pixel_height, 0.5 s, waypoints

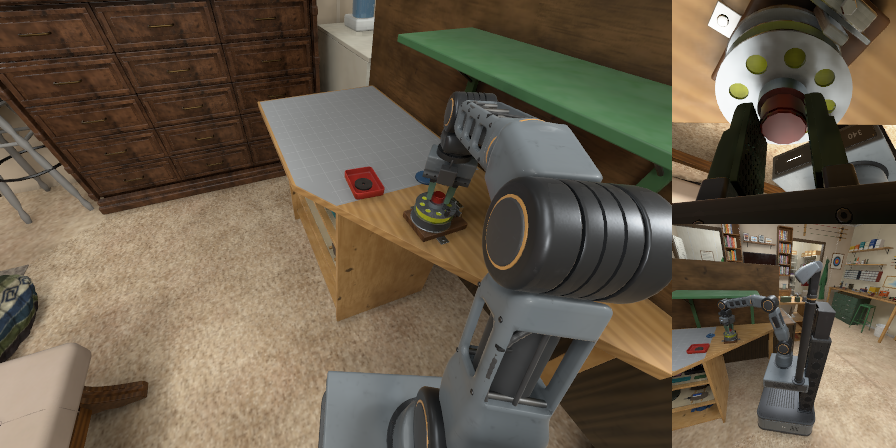R 243 400 475, 1 100 0, 91 -1 -42, 29. Base. Camera 505, 0 73 69, 100 0 0

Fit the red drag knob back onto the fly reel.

R439193104500616500490
